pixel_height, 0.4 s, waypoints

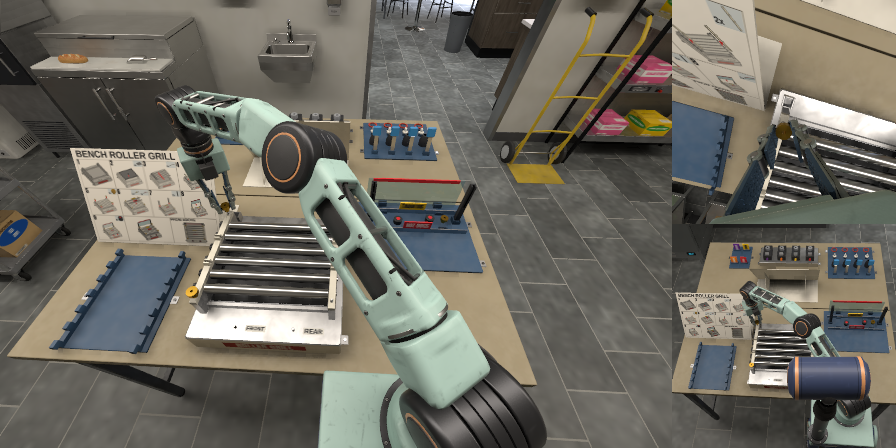R -315 541 531, -1 100 0, 88 0 48, 24. Base. Head 3 50. Camera 716, 0 76 65, 100 0 0

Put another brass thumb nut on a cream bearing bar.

R224206164500500500491 B500500500
